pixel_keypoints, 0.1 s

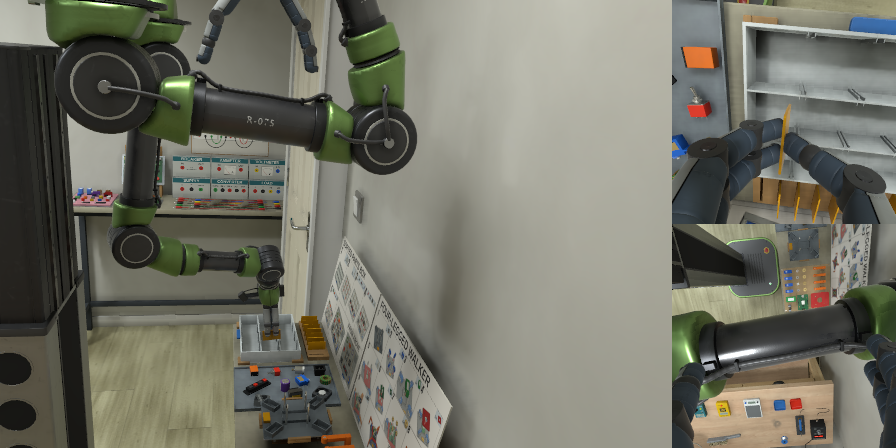R -107 -232 737, -8 95 30, 98 2 20, 126, tips 0 -75 146, 12 74 147, -12 74 147. L -184 302 1503, 2 97 25, -19 -24 95, 0, tips 0 6 144, 12 -7 146, -12 -6 146. Base. Camera 1625, 8 -95 -30

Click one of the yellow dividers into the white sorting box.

R426124500 L416596501420654500419657500t500478487i500519490m500519490 B500500500
